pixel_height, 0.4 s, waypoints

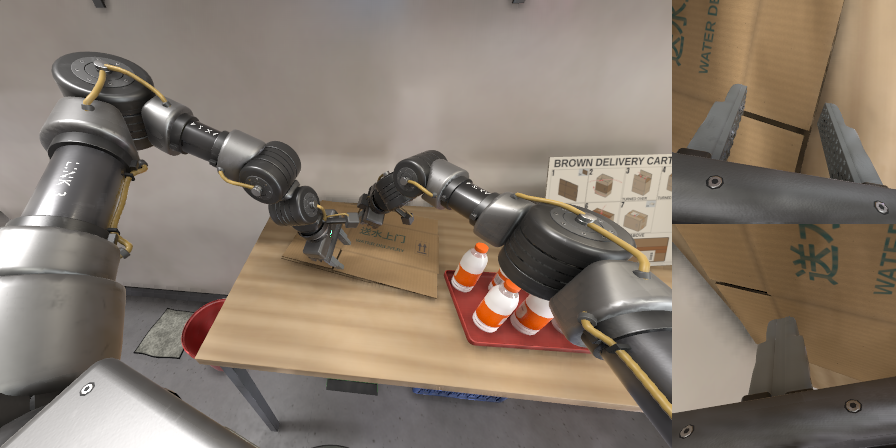R 82 425 574, -25 77 59, -27 53 -80, 0. L 16 424 411, 45 86 25, -29 41 -87, 56. Base. Head 22 39. Camera 498, 0 62 78, 100 0 0

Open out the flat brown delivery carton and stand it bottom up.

R360221039500501500501 L341261037500502500500 B500500500
